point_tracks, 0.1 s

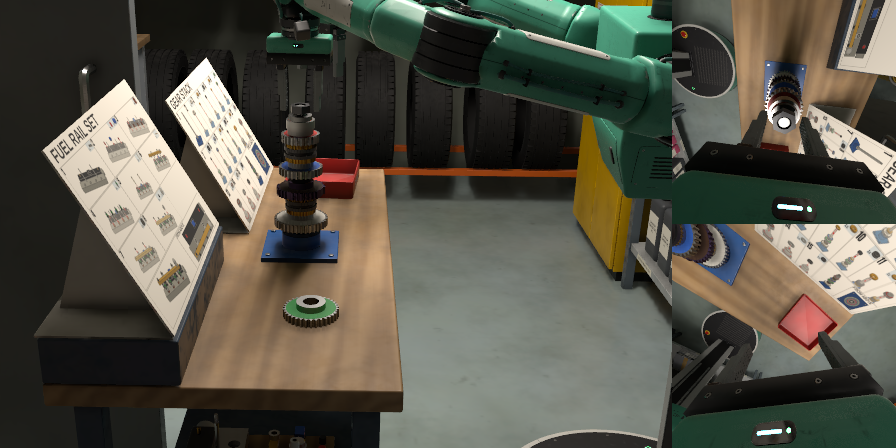R -33 -321 1831, 0 93 36, -69 -26 68, 98. L -63 -214 1596, -1 93 36, -99 -4 9, 48. Camera 1540, 1 -93 -36
0: (318.5, 5.7, 1.788)
1: (338.7, 69.9, 1.791)
2: (299.7, 61.5, 1.871)
10: (298.9, 34.6, 1.553)
11: (280.4, 102.1, 1.599)
12: (318.5, 103.2, 1.593)

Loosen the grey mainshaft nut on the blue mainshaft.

0: (318.4, 5.8, 1.788)
1: (338.6, 70.0, 1.791)
2: (299.7, 61.6, 1.871)
10: (298.7, 34.6, 1.553)
11: (284.1, 99.9, 1.614)
12: (314.6, 105.4, 1.578)
